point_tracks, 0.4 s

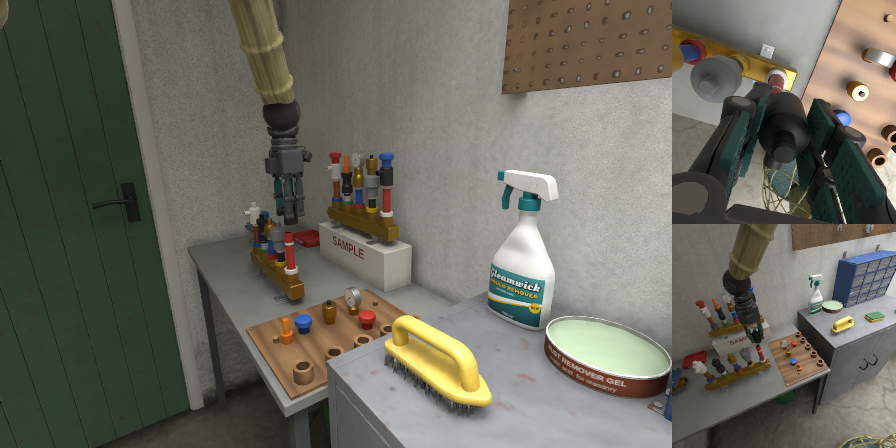R -115 -38 860, 5 96 27, 56 20 -80, 33. Camera 449, -4 -96 -28
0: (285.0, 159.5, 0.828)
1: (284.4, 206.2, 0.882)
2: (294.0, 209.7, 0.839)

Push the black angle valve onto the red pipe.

0: (281.3, 163.0, 0.834)
1: (282.2, 209.3, 0.885)
2: (289.1, 212.5, 0.849)
